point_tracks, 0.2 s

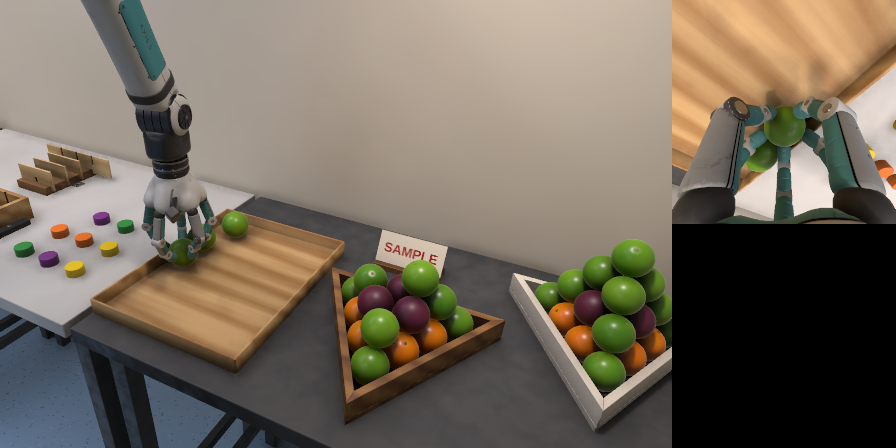R -287 41 939, -3 87 49, -77 -34 55, 44, tips 0 -29 147, 30 -10 147, 18 25 147, -18 25 146, -29 -9 146. Base. Camera 1404, 4 -87 -49
0: (173.3, 186.7, 0.880)
1: (192.0, 251.1, 0.922)
2: (171.4, 238.7, 0.957)
3: (0.000, -0.029, 0.147)
4: (0.030, -0.010, 0.147)
5: (0.018, 0.025, 0.147)
6: (-0.018, 0.025, 0.146)
7: (-0.029, -0.009, 0.146)
base: (0.000, 0.000, 0.000)

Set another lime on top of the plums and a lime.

0: (173.1, 185.4, 0.879)
1: (189.4, 248.5, 0.924)
2: (173.4, 239.0, 0.951)
3: (0.000, -0.017, 0.142)
4: (0.014, -0.005, 0.140)
5: (0.008, 0.012, 0.140)
6: (-0.009, 0.013, 0.140)
7: (-0.014, -0.004, 0.140)
